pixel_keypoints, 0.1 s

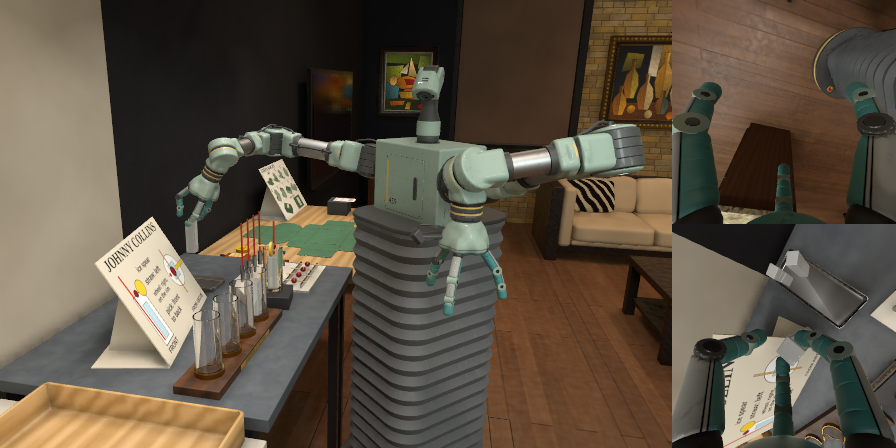R -449 -17 1630, -50 80 31, 84 54 -2, 35, tips 0 -31 147, 21 11 149, -20 10 149. L 241 135 1034, -1 96 26, -54 -23 81, 142, tips 0 82 147, 71 -41 147, -71 -41 147. Base. Camera 670, 1 -97 -26

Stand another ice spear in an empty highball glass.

R380444458357488460368499460t500500500i494499498m505499498 L627513500594582500654624500 B500500500
